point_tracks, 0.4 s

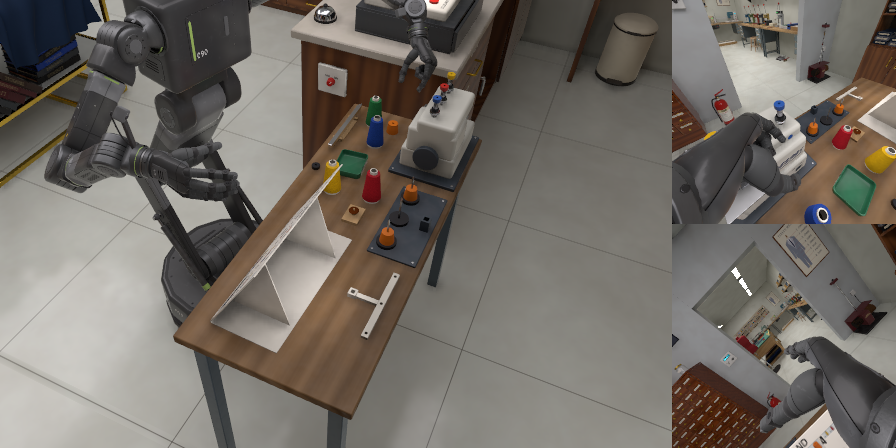R -220 -122 1167, 92 -20 34, 39 62 -68, 96, tips 15 -12 123, 21 106 124, 4 106 125, -13 107 122, -28 104 102. L 230 -431 1820, -41 86 30, -71 -50 50, 36, tips 15 -12 125, 15 -82 126, 7 -43 74, -10 -40 66, -21 -39 60. Base. Camera 1240, 3 -70 -71
0: (160.3, 171.4, 1.127)
1: (215.3, 145.2, 1.207)
2: (230.5, 177.6, 1.128)
3: (0.015, -0.012, 0.123)
4: (0.021, 0.106, 0.124)
5: (0.004, 0.106, 0.125)
6: (-0.013, 0.107, 0.122)
7: (-0.028, 0.104, 0.102)
10: (428.1, 44.6, 1.784)
11: (403.3, 78.5, 1.834)
12: (417.3, 85.5, 1.806)
13: (0.015, -0.012, 0.125)
14: (0.015, -0.082, 0.126)
15: (0.007, -0.043, 0.074)
16: (-0.010, -0.040, 0.066)
17: (-0.021, -0.039, 0.060)
base: (0.000, 0.000, 0.000)

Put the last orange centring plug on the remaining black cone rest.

0: (160.4, 171.3, 1.127)
1: (215.4, 145.1, 1.207)
2: (230.6, 177.5, 1.128)
10: (418.9, 58.7, 1.869)
11: (396.2, 89.4, 1.935)
12: (407.2, 97.3, 1.904)
16: (-0.010, -0.040, 0.065)
